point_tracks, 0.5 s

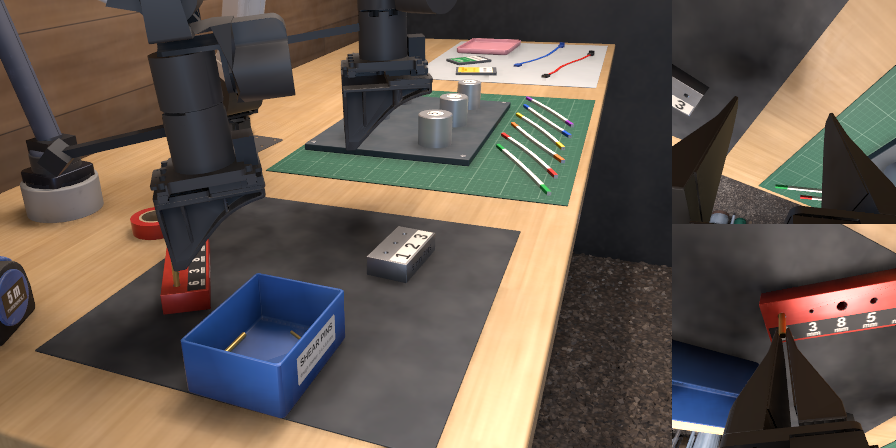R -154 33 639, 12 90 42, -19 -39 90, 5. L 17 -115 816, 6 92 40, -1 -40 92, 75. Camera 1190, -3 -91 -41
0: (148.2, 139.5, 0.589)
1: (177.1, 262.6, 0.628)
2: (177.7, 251.3, 0.650)
10: (344.0, 31.7, 0.769)
11: (347.8, 121.4, 0.860)
12: (350.1, 141.9, 0.773)

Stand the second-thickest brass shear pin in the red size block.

0: (147.3, 145.0, 0.591)
1: (175.4, 271.1, 0.623)
2: (176.5, 252.8, 0.659)
